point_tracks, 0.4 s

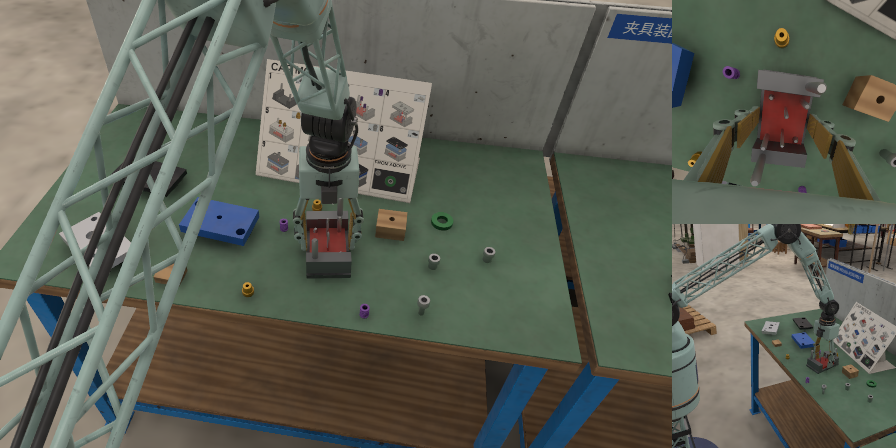R -19 35 1233, -2 70 72, 100 -1 4, 96. Base. Camera 943, 2 -70 -71
0: (327.3, 200.3, 1.147)
1: (301.7, 238.4, 1.231)
2: (352.0, 237.7, 1.235)
base: (0.000, 0.000, 0.000)

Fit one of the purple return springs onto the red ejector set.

0: (326.9, 195.2, 1.137)
1: (301.1, 233.8, 1.221)
2: (351.9, 233.3, 1.225)
